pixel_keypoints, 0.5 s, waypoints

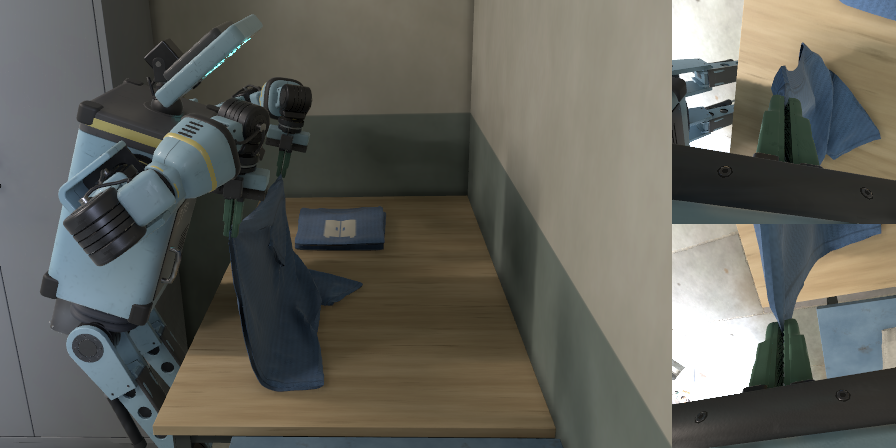R -195 10 1364, -15 92 36, 99 16 0, 3. L -150 -142 2007, -20 92 33, 98 21 2, 3. Base. Camera 831, -3 -94 -34

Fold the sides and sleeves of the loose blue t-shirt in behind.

R408370485409465486419464485 L459332491461397491455396492 B500500500
